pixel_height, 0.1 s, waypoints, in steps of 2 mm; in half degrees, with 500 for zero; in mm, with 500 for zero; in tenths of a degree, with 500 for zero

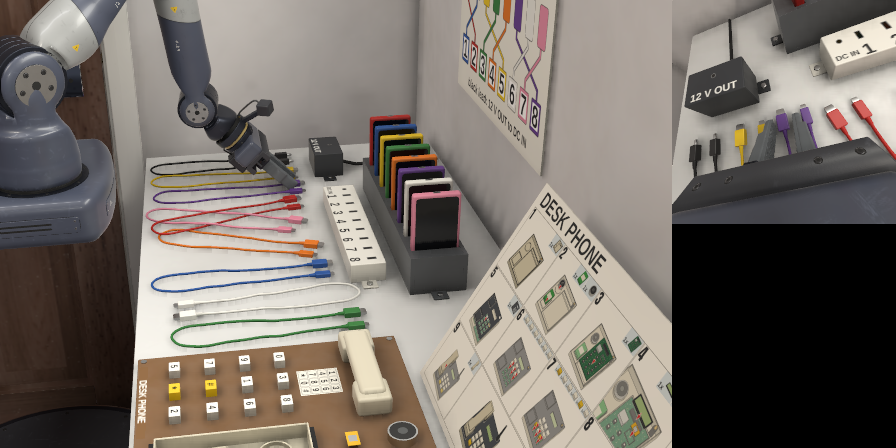R -96 719 1649, 70 71 11, 14 1 -99, 26. Base. Camera 1535, 0 44 90, 100 1 0

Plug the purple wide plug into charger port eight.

R287178408500500500475 B501500500
